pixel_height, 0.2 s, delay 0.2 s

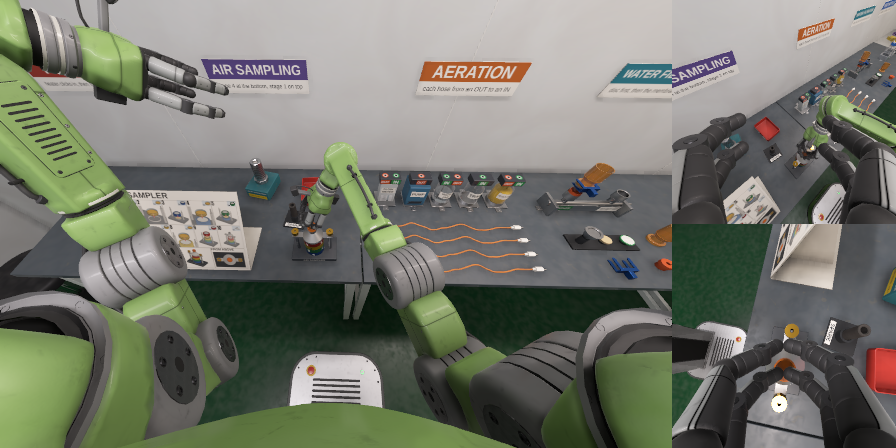R -93 586 419, -43 90 -9, -19 0 98, 0, tips 18 -8 145, 18 7 145, -18 6 145, -18 -8 145. L -235 189 418, 56 57 60, 73 0 -68, 85, tips 18 50 147, 18 -50 147, -18 -50 147, -18 50 147. Base. Camera 784, 0 82 57, 100 0 0

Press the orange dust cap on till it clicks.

R306221195500500500506t500496502i500504502m500505501r500497501 L202090595500500500501t500500500i500500500m500500500r500501500 B500500500
